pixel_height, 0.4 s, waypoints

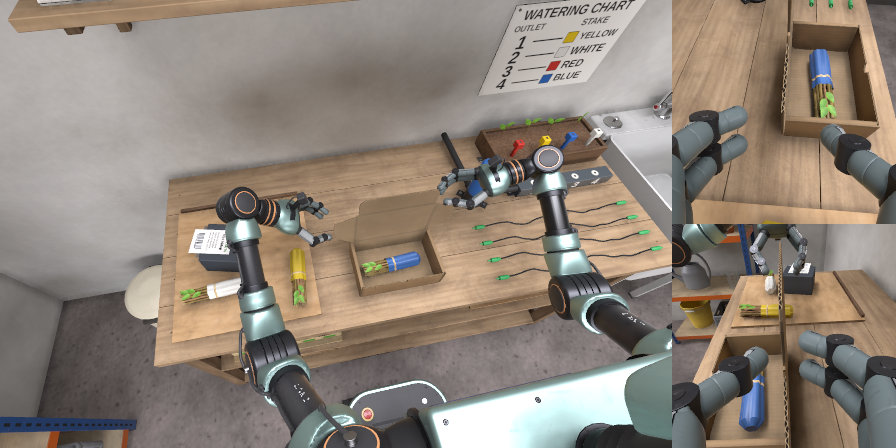R 282 683 499, -93 31 -18, -19 0 98, 21, tips 0 -20 145, 12 19 147, -12 19 147. L -29 726 434, 74 64 19, 23 3 -97, 52, tips 0 35 145, 12 -34 146, -12 -34 147. Base. Camera 922, 0 86 52, 100 0 0

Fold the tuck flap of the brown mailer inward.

R434195241500500500486t500507500i500491500m500491500 L323224196500500500501t500500500i500499500m500500500 B500500500
